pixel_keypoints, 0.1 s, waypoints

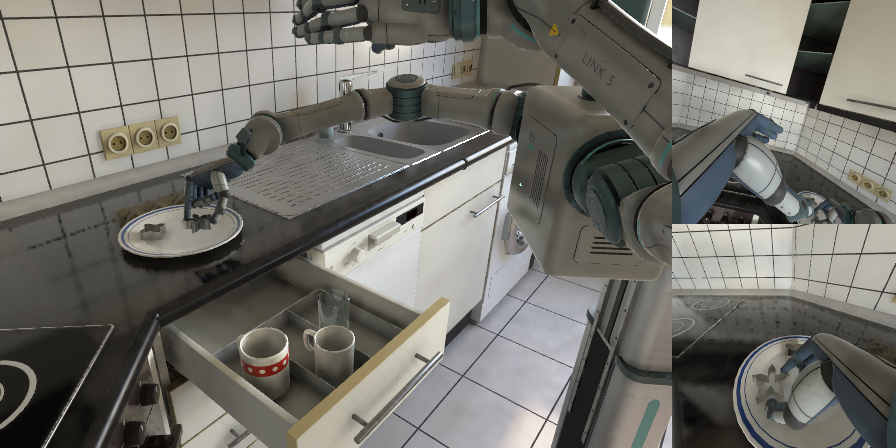R -275 -15 929, -10 97 -21, -99 -7 14, 21, tips 15 17 122, 15 73 123, 7 32 73, -8 28 66, -17 30 58. L 9 -237 558, -57 8 82, 82 14 56, 93, tips 15 10 122, 21 -103 119, 4 -105 123, -13 -106 119, -28 -102 98. Camera 599, 0 -90 -43

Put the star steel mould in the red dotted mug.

R378395462375481460362480457t501512498i501489499m500500498r500500497l500500500 L578137499
